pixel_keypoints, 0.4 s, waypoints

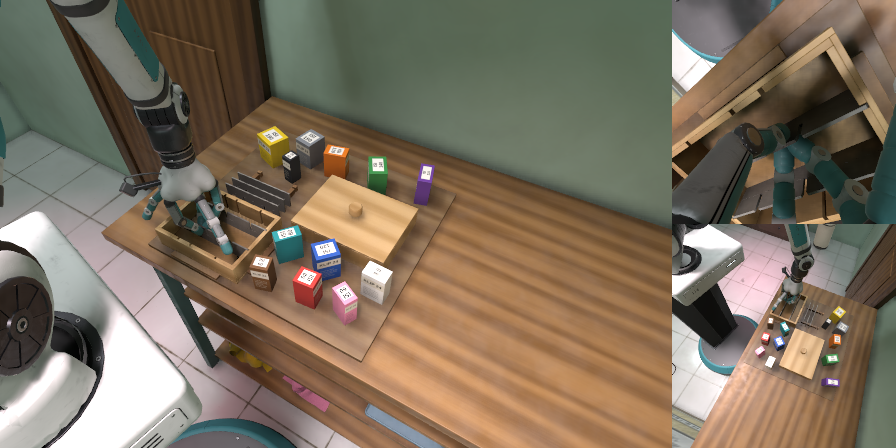R -270 6 846, 6 79 61, 53 -54 65, 1, tips 0 -5 147, 112 -36 129, 6 8 144, -6 8 144, -112 -36 129. Base. Camera 685, -1 -67 -75

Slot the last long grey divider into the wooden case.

R348426500360509498370498503t500494500i500500500m503504500r497504500l500500500
